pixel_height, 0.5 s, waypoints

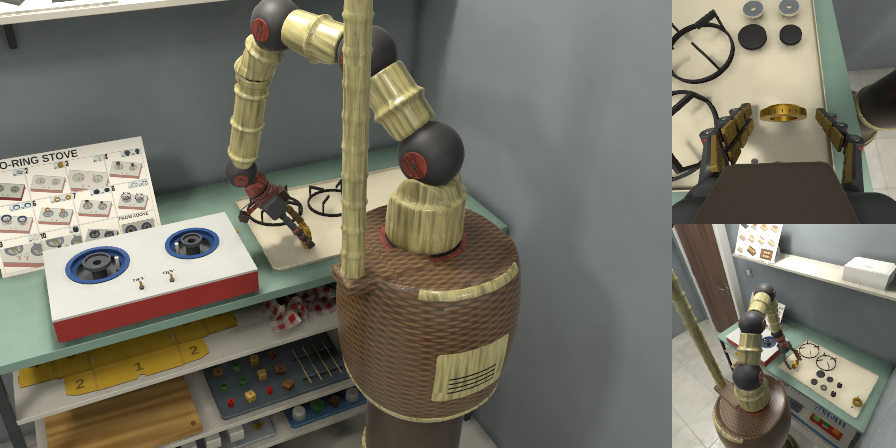R -83 1027 1525, 53 82 22, 39 0 -92, 100. Base. Camera 1079, 0 55 84, 100 -1 0

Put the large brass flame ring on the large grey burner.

R302232052500500500460 B500499500
